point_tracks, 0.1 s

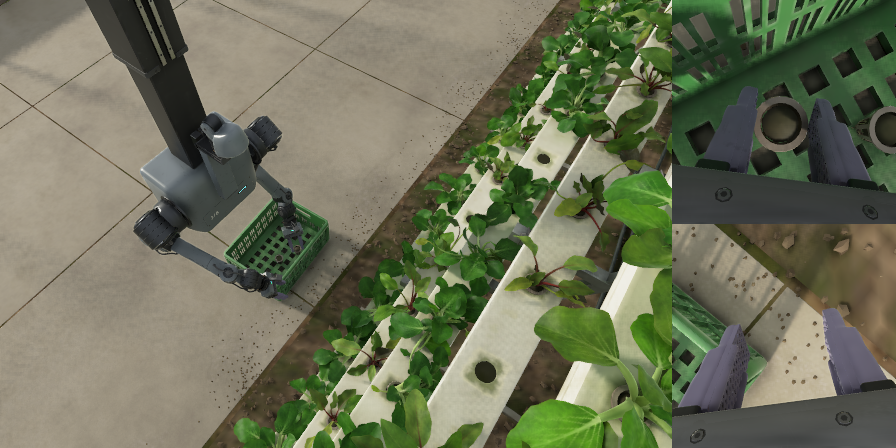R -227 281 1932, 54 32 78, 23 83 -51, 57. L -193 119 2260, 21 89 40, -95 29 -14, 40. Base. Camera 2096, -3 -51 -86
0: (263.2, 282.8, 1.839)
1: (280.3, 280.9, 1.952)
2: (283.4, 297.3, 1.913)
10: (290.1, 225.4, 2.212)
11: (290.4, 248.7, 2.256)
12: (301.9, 245.1, 2.264)
base: (0.000, 0.000, 0.000)

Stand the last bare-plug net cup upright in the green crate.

10: (290.5, 226.5, 2.222)
11: (291.0, 249.5, 2.266)
12: (301.9, 246.1, 2.275)
